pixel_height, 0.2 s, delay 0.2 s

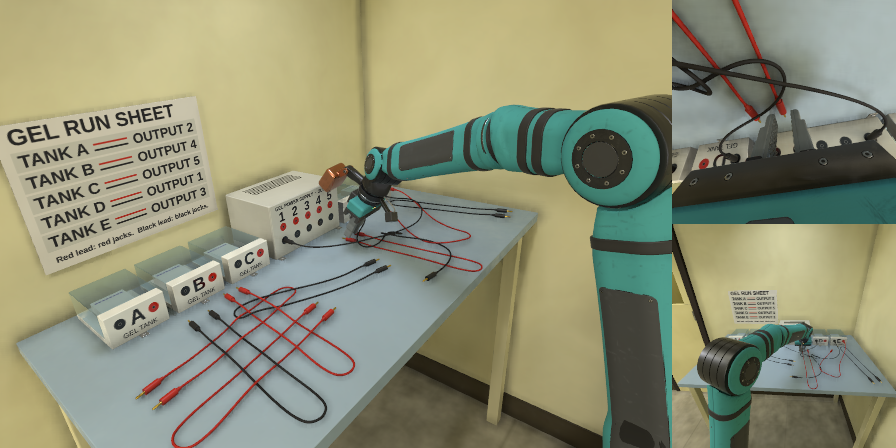R 11 468 1031, -40 87 30, -60 0 -80, 20. Camera 505, -3 40 92, 100 7 0

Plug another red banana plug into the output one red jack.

R350236016500497500500
